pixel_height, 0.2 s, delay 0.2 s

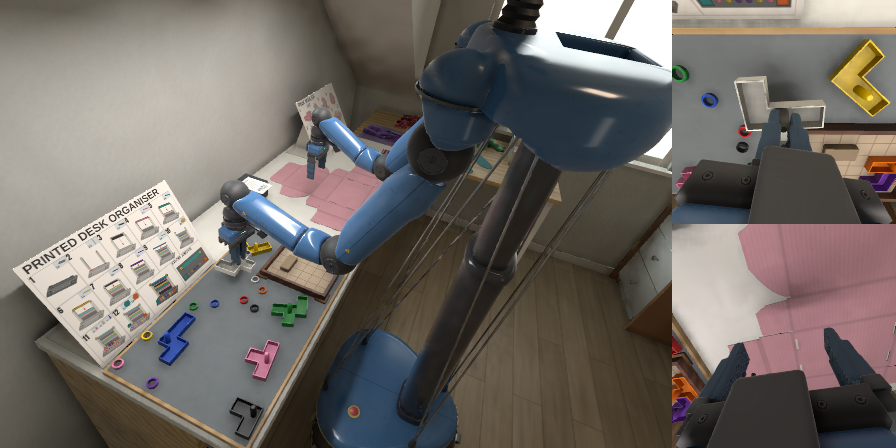R 9 729 1283, 0 100 0, 40 0 92, 94. L -200 767 787, 0 100 0, 55 0 83, 13. Base. Camera 869, 8 61 79, 99 -12 0

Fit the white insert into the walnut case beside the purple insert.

R315169139 L271250104500503499487 B500500500
